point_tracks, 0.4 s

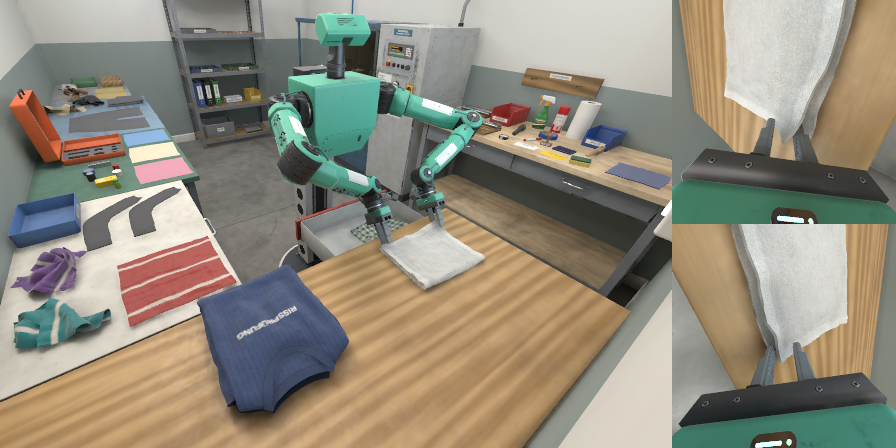R 187 61 1129, 32 95 0, 42 -14 -90, 27. L 413 2 1228, 32 95 0, -42 14 89, 27. Base. Camera 1555, 3 -82 -58
0: (374.9, 209.0, 1.128)
1: (381.7, 240.1, 1.149)
2: (388.9, 238.9, 1.108)
10: (427.6, 195.3, 1.228)
11: (432.9, 224.2, 1.249)
12: (441.3, 222.6, 1.207)
base: (0.000, 0.000, 0.000)

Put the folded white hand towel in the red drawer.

0: (374.0, 199.8, 1.119)
1: (379.6, 231.4, 1.144)
2: (387.0, 230.4, 1.100)
10: (425.3, 186.6, 1.217)
11: (429.6, 215.8, 1.245)
12: (438.9, 214.2, 1.201)
